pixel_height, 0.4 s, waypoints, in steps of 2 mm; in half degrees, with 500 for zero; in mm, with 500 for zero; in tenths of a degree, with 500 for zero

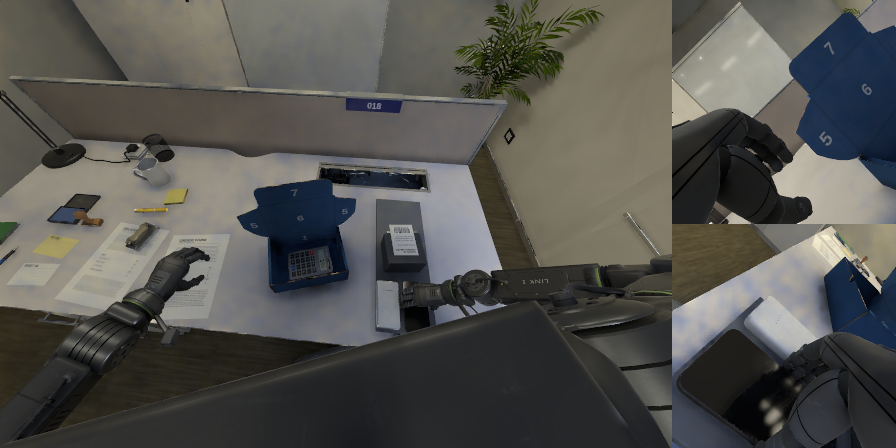R 243 696 168, -1 100 1, -99 -1 12, 80, tips 13 -8 104, 17 86 105, 3 84 106, -10 87 102, -23 83 88. L -317 498 207, 12 85 51, -20 53 -82, 33, tips 13 -16 105, 17 -62 105, 4 -62 105, -10 -63 102, -23 -64 91. Base. Camera 1459, 0 83 56, 100 0 0

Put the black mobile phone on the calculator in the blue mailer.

R416306380500501499474t499506501i500487500m500496500r500490500l500493503 L201267480500500500499t499500499i500500500m500500500r500500500l500500500 B500500500
